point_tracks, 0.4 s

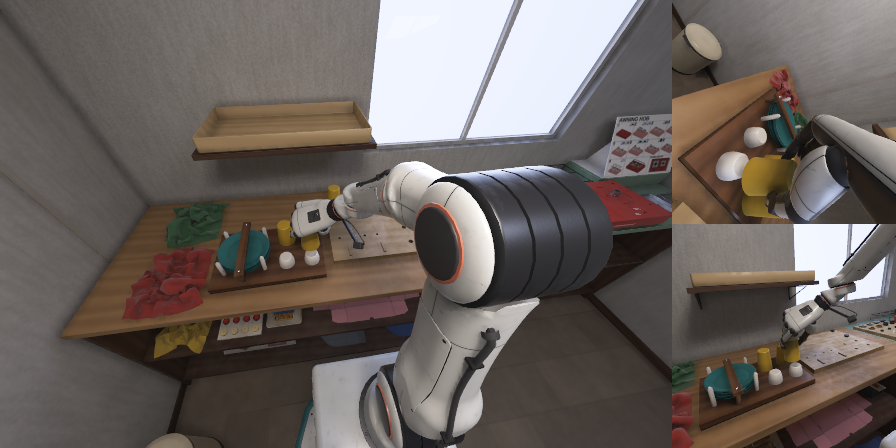R -98 32 804, -14 22 97, -98 14 -17, 34, tips 21 27 177, 21 101 178, 9 64 89, -14 61 79, -31 59 72. Base. Head -8 45. Camera 1590, 0 -71 -70
0: (308.6, 225.0, 0.688)
1: (315.3, 230.9, 0.809)
2: (300.2, 233.1, 0.799)
3: (0.021, 0.027, 0.177)
4: (0.021, 0.101, 0.178)
5: (0.009, 0.064, 0.089)
6: (-0.014, 0.061, 0.079)
7: (-0.031, 0.059, 0.072)
base: (0.000, 0.000, 0.000)
head: (-0.141, 0.780)

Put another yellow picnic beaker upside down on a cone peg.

0: (282.9, 235.8, 0.668)
1: (289.6, 240.7, 0.787)
2: (278.3, 243.2, 0.777)
3: (0.022, 0.041, 0.175)
4: (0.022, 0.088, 0.176)
6: (-0.014, 0.062, 0.079)
